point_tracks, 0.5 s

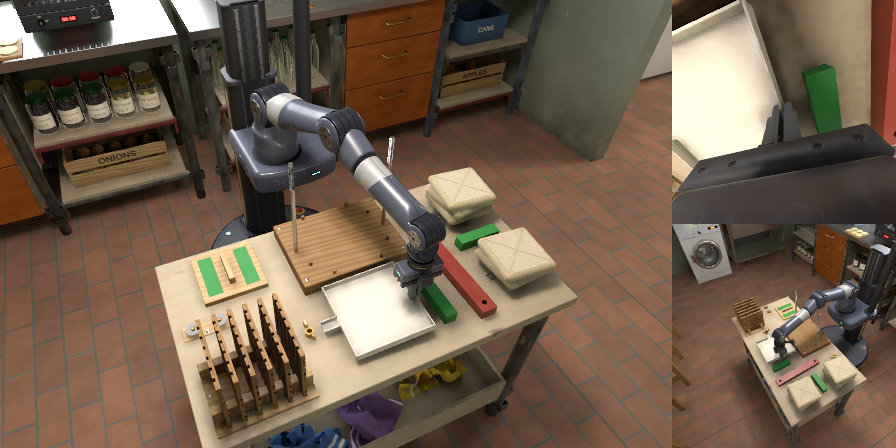R 198 177 1277, -1 71 70, 92 -26 28, 4. Base. Camera 1055, 1 -71 -70
0: (419.0, 261.4, 1.192)
1: (408.6, 293.7, 1.273)
2: (416.8, 290.9, 1.280)
base: (0.000, 0.000, 0.000)

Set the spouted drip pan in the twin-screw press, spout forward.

0: (421.6, 256.7, 1.182)
1: (410.6, 290.1, 1.261)
2: (417.5, 287.8, 1.268)
